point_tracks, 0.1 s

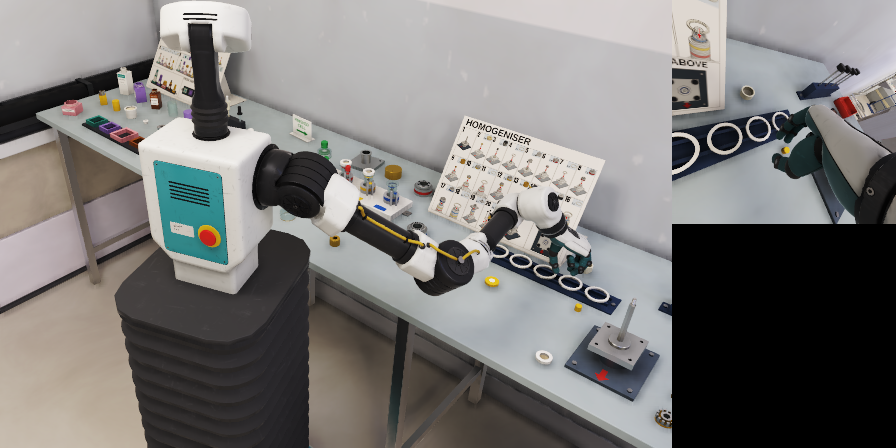R 557 110 1550, -2 84 55, 100 1 2, 23, tips 15 28 124, 23 65 125, 6 68 125, -10 41 66, -21 40 59. Base. Camera 1017, 2 -84 -55
0: (574.6, 227.1, 1.484)
1: (554.6, 267.9, 1.549)
2: (572.2, 268.0, 1.550)
3: (0.015, 0.028, 0.124)
4: (0.023, 0.065, 0.125)
5: (0.006, 0.068, 0.125)
6: (-0.010, 0.041, 0.066)
7: (-0.021, 0.040, 0.059)
base: (0.000, 0.000, 0.000)

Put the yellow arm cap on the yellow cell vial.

0: (589.8, 244.3, 1.462)
1: (568.1, 284.4, 1.529)
2: (587.4, 285.6, 1.527)
3: (0.015, 0.026, 0.124)
4: (0.023, 0.067, 0.125)
5: (0.006, 0.067, 0.126)
6: (-0.010, 0.041, 0.065)
7: (-0.022, 0.040, 0.059)
